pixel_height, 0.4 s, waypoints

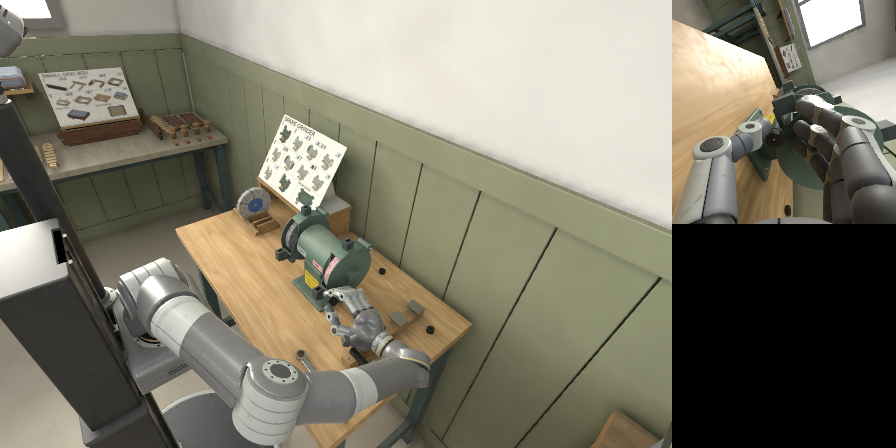R 35 757 664, -67 4 74, 29 -91 31, 30, tips 0 -30 176, 30 24 178, 0 23 178, -30 23 178. Base. Camera 882, 3 58 81, 100 -5 0

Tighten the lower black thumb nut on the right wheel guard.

R334306094489504490495t500505499i500499500m500500500r500500500 B500500500
